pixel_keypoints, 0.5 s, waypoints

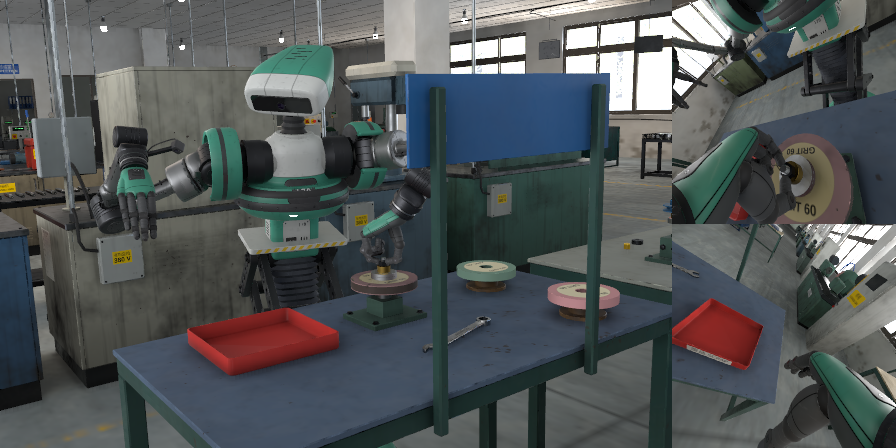R -404 11 1454, 5 98 17, 32 15 -93, 96, tips 15 -12 123, 21 106 124, 4 106 125, -13 107 122, -28 104 102. L 102 94 1504, 4 98 17, 91 4 -42, 6, tips 16 -30 107, 18 -59 108, 6 -43 66, -10 -40 58, -21 -40 53. Base. Camera 475, -4 -98 -17

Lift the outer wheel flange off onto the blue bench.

R308423501311499501315512501 L544481502548559510542561495t503485491i503515490m500499497r500499498l500499499 B500500500
